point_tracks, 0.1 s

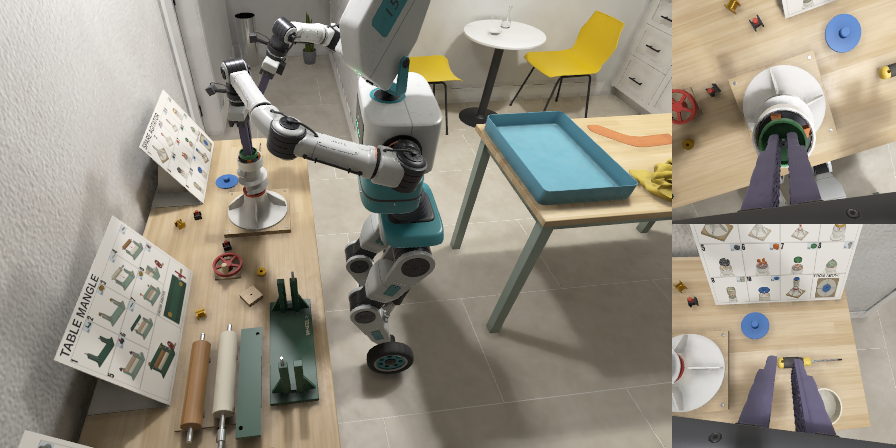R -278 -455 1451, -45 62 65, 9 -69 72, 19. L -282 -238 1302, -1 72 69, 6 -69 72, 9. Base. Camera 1791, 1 -72 -69
0: (268.9, 67.2, 1.373)
1: (256.2, 98.7, 1.437)
2: (258.7, 93.7, 1.465)
10: (241.5, 115.0, 1.219)
11: (248.2, 146.3, 1.312)
12: (246.2, 151.4, 1.291)
base: (0.000, 0.000, 0.000)

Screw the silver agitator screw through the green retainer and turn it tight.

10: (241.4, 115.0, 1.219)
11: (249.5, 147.2, 1.309)
12: (245.3, 150.2, 1.296)
